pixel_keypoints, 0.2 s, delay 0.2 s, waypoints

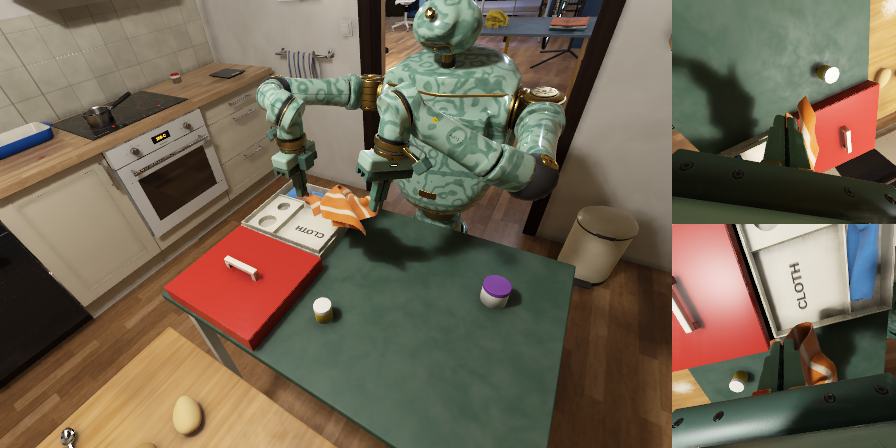R -89 -86 860, 10 77 64, 56 -57 60, 3. L 87 -42 726, -15 81 56, -90 12 -42, 2. Base. Camera 681, -10 -76 -64

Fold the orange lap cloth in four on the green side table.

R470385419473457422481448429 L576383396561471406571464416 B500499500
